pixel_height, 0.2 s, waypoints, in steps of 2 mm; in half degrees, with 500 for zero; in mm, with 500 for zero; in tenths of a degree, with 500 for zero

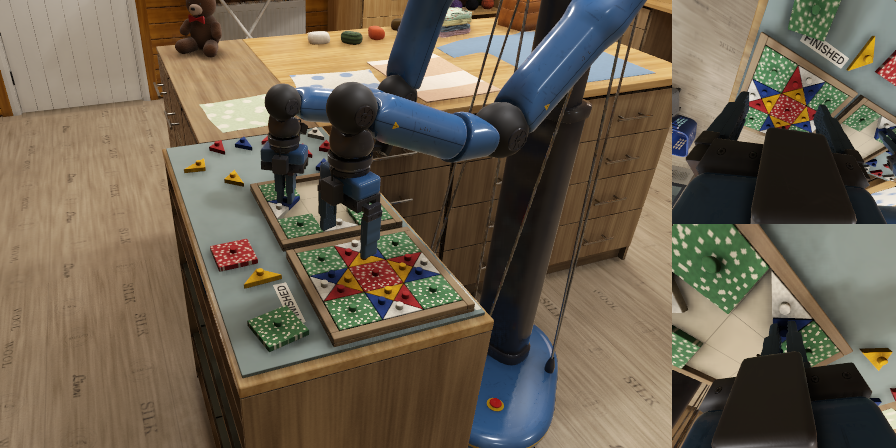R -102 688 1194, 0 100 -1, -98 0 19, 12. L 29 558 842, 0 100 0, -63 0 78, 94. Base. Camera 1610, 1 54 84, 100 -2 0

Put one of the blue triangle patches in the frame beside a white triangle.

R285195461500500500511 L347234526 B500500500
